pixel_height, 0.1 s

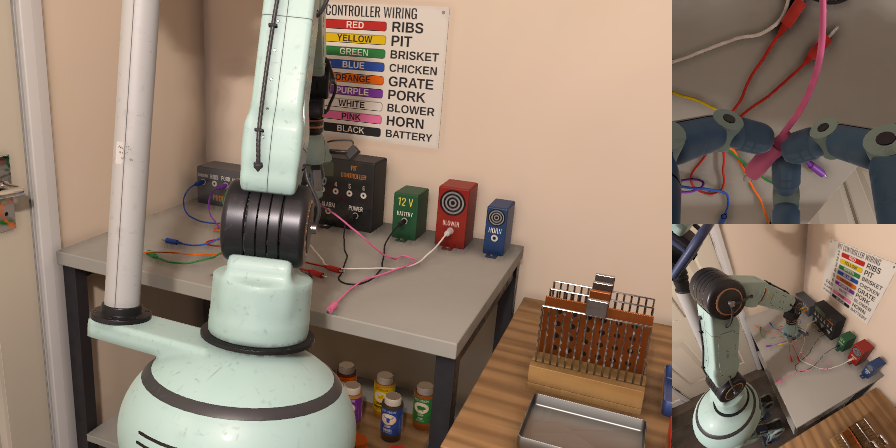R -48 396 1367, -2 100 1, -51 0 -86, 5, tips 0 -16 132, 4 4 130, -8 6 130. Base. Camera 529, 1 30 95, 100 -4 0

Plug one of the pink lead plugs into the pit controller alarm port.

R307198133503529503495t500511494i493490492m506493494 B500500500
